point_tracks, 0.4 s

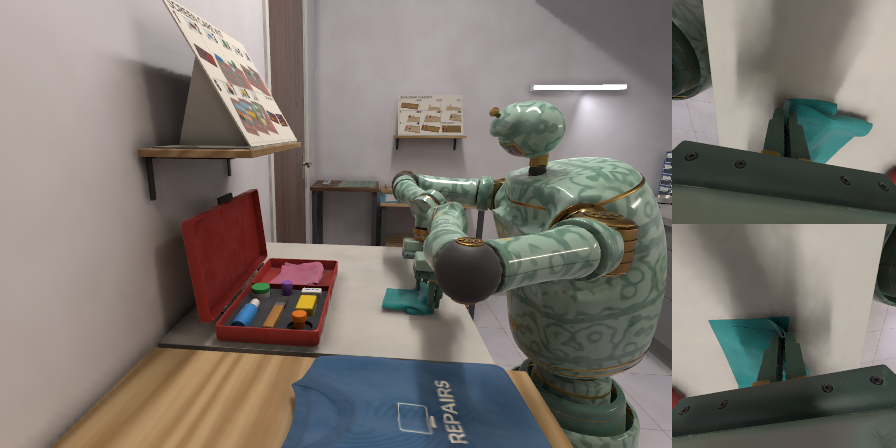R 226 163 993, -7 99 11, 99 8 -8, 6. L 233 186 900, -4 92 39, -99 -8 8, 4. Base. Camera 427, 1 -97 -24
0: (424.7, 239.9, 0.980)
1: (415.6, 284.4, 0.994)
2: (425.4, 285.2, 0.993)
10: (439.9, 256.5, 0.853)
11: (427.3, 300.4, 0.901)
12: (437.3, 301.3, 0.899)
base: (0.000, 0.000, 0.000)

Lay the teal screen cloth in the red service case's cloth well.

0: (420.6, 224.5, 0.970)
1: (412.8, 269.8, 0.984)
2: (422.6, 270.4, 0.982)
10: (435.3, 238.0, 0.847)
11: (424.2, 283.5, 0.894)
12: (434.4, 284.2, 0.892)
